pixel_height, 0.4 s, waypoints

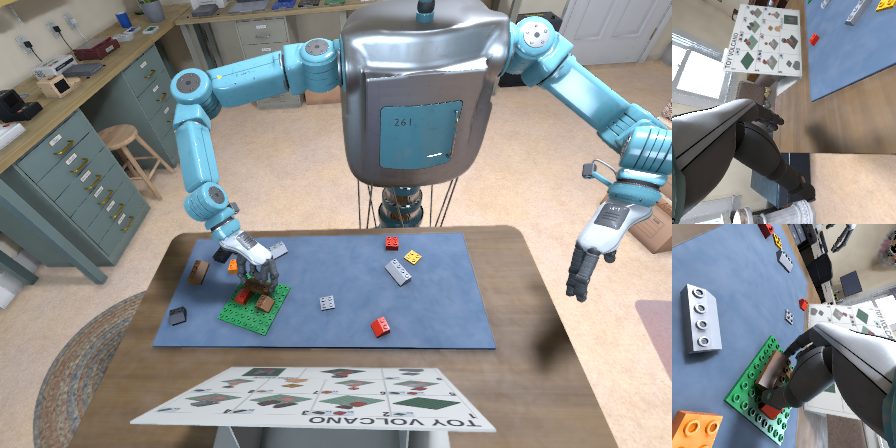R -241 639 412, -13 94 -33, 93 0 -37, 39, tips 15 11 124, 15 84 125, 7 44 63. L 420 529 327, 20 94 -28, 81 0 58, 96, tips 15 12 123, 21 -106 124, 4 -106 125. Base. Camera 685, -6 73 68, 100 9 0

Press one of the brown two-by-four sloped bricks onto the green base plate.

R257284039500500500485t501514499i501487499m500500500 L592273156 B500500500
